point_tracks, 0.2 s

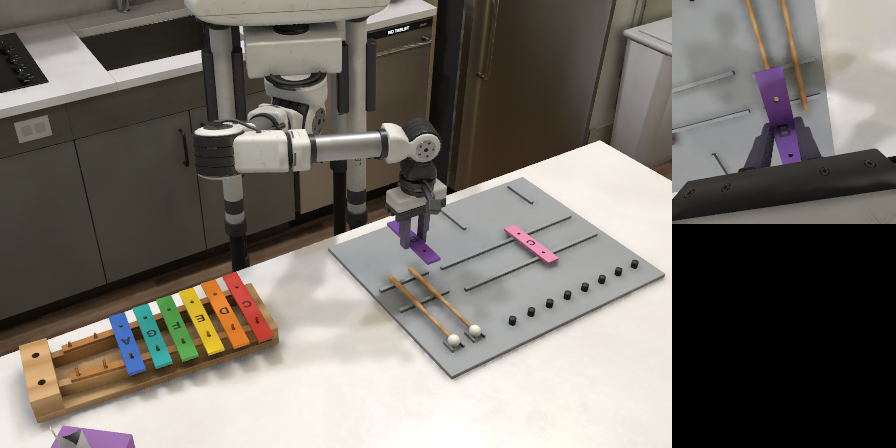R 154 30 1535, 0 82 58, -88 28 -39, 29. Base. Camera 1041, 0 -81 -59
0: (415.9, 187.3, 1.465)
1: (422.6, 234.5, 1.545)
2: (401.9, 241.7, 1.525)
base: (0.000, 0.000, 0.000)

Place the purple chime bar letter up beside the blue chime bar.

0: (388.6, 194.4, 1.446)
1: (394.3, 242.7, 1.524)
2: (377.3, 248.3, 1.508)
